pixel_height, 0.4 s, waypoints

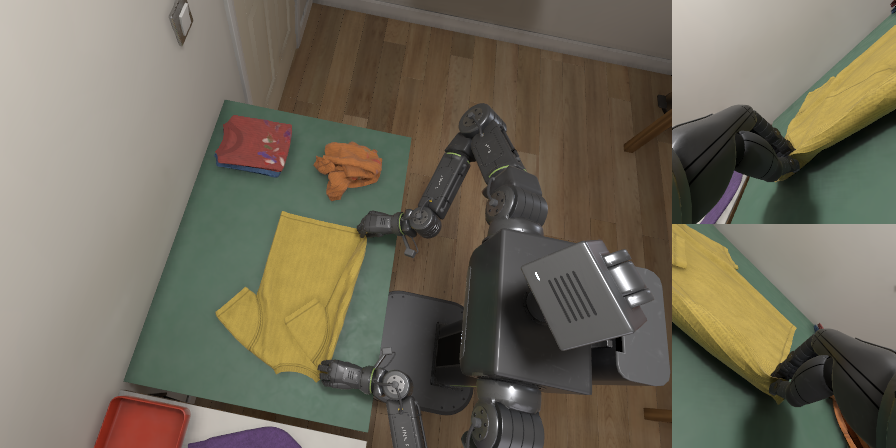R 158 1117 397, -26 96 5, -95 -26 19, 0, tips 13 32 104, 19 43 106, 7 42 106, -10 38 103, -23 39 92. L 47 1128 33, -52 85 10, 83 53 -16, 0, tips 13 -30 105, 18 -42 106, 5 -43 106, -11 -38 103, -23 -40 92. Base. Camera 1155, 6 93 36, 100 -7 0

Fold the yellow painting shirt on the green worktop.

R364234035500500500500t505535479i497479489m497490494r500500500l500501500 L324365025t505462478i497521489m499513493r500500500l500500500
